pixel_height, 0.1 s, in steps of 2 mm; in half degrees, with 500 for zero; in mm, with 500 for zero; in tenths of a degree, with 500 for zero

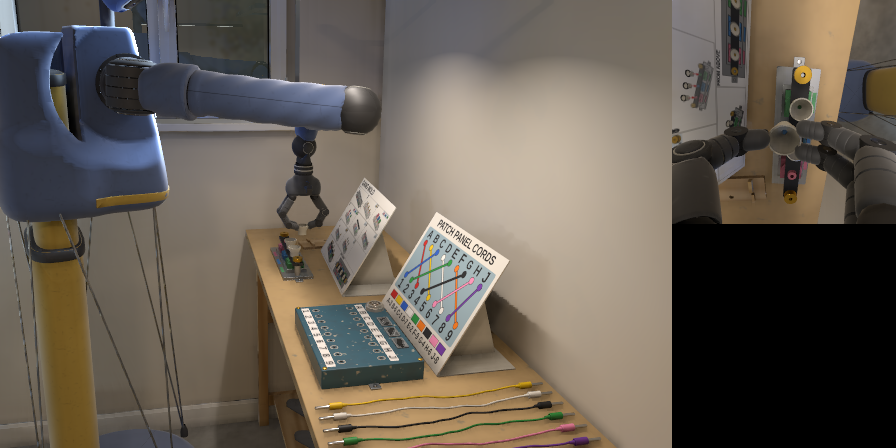R -96 568 1960, -1 100 -1, -97 -2 -23, 29, tips 0 -28 158, 15 23 160, -15 24 160. Base. Camera 1566, 1 27 96, 100 -2 0

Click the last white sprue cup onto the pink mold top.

R294226492501500500485t500509496i500493497m500492497 B500500500
